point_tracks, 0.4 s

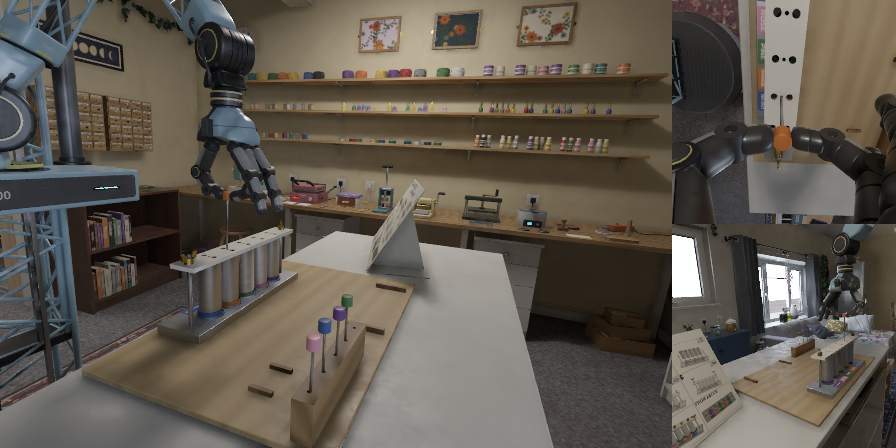R -217 -50 725, -4 98 21, 93 11 -34, 12, tips 0 -20 157, 30 94 177, 0 15 160, -30 96 176. Base. Camera 369, 5 -98 -21
0: (226.2, 136.9, 0.700)
1: (220.8, 197.3, 0.731)
2: (234.0, 198.7, 0.720)
3: (0.000, -0.020, 0.157)
4: (0.030, 0.094, 0.177)
5: (0.000, 0.015, 0.160)
6: (-0.030, 0.096, 0.176)
base: (0.000, 0.000, 0.000)

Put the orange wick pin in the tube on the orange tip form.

0: (223.8, 175.1, 0.711)
1: (222.7, 233.2, 0.742)
2: (230.8, 234.2, 0.735)
3: (0.000, -0.014, 0.154)
4: (0.030, 0.095, 0.176)
5: (0.000, 0.004, 0.155)
6: (-0.030, 0.095, 0.176)
